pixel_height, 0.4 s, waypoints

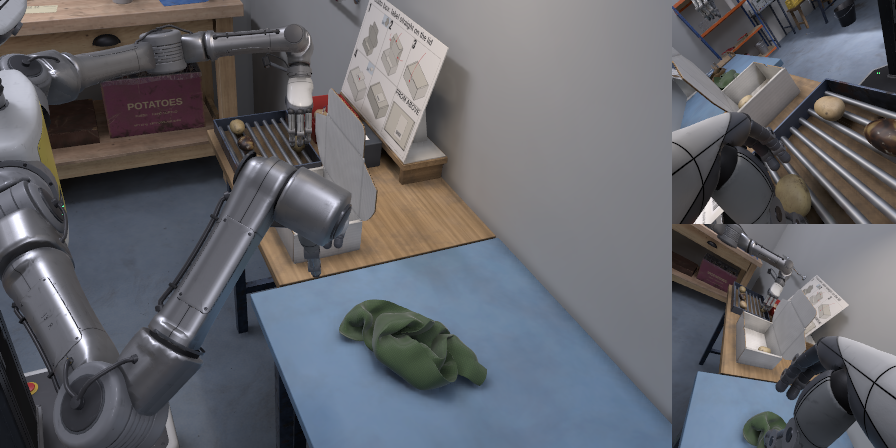R 1 652 782, 2 99 14, 15 -14 98, 43, tips 14 21 134, 25 81 136, 6 81 135, -11 81 131. L -72 862 1529, 0 100 0, -12 0 99, 59, tips 13 -14 134, 25 -89 135, 6 -89 135, -12 -89 131. Base. Camera 924, 3 60 80, 100 -4 0

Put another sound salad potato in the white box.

R317253272500500500501t500500500i500500500m500500500r500500500 L294141038500500500513t499507500i500494500m500494500r501493500
